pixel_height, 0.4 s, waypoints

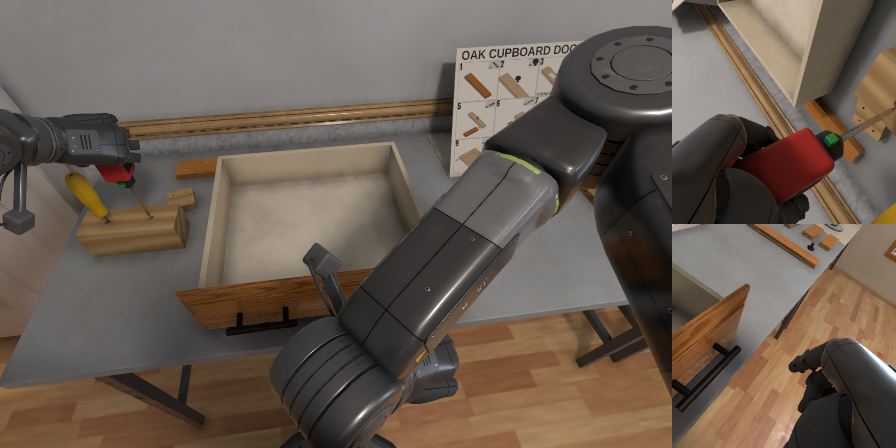R 81 431 143, -7 97 21, 96 0 29, 72, tips 15 -13 123, 15 106 124, 7 43 74, -10 40 66, -21 39 59. L -400 361 469, -43 55 71, -90 -25 -36, 14, tips 21 -32 123, 24 -74 126, 5 -49 111, -10 -37 102, -21 -40 100. Base. Head 5 48. Camera 582, 0 77 64, 100 0 0

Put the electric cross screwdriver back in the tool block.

R398350151500500500501t500500500i500500500m500500500r500500500l500500499 L113156209500500500486t498476491i499510499m500506496r500505493l502501499 B500500500
